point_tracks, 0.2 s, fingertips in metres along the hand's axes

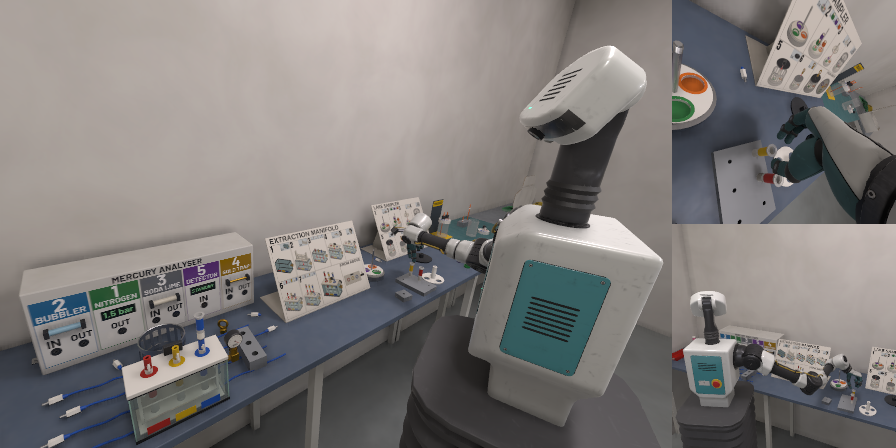R 347 151 1394, 10 94 31, 5 -32 95, 31, tips 15 24 124, 23 70 126, 6 71 125, -10 40 66, -21 40 59. Base. Camera 685, 7 -94 -33
0: (411.1, 231.6, 1.356)
1: (412.9, 258.9, 1.369)
2: (410.7, 254.0, 1.418)
3 thumb: (0.015, 0.024, 0.124)
4 index: (0.023, 0.070, 0.126)
5 middle: (0.006, 0.071, 0.125)
6 ring: (-0.010, 0.040, 0.066)
7 little: (-0.021, 0.040, 0.059)
base: (0.000, 0.000, 0.000)

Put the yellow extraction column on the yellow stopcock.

0: (410.6, 238.1, 1.365)
1: (412.0, 264.6, 1.383)
2: (410.2, 260.4, 1.423)
3 thumb: (0.015, 0.029, 0.124)
4 index: (0.023, 0.065, 0.126)
5 middle: (0.006, 0.066, 0.125)
base: (0.000, 0.000, -0.001)
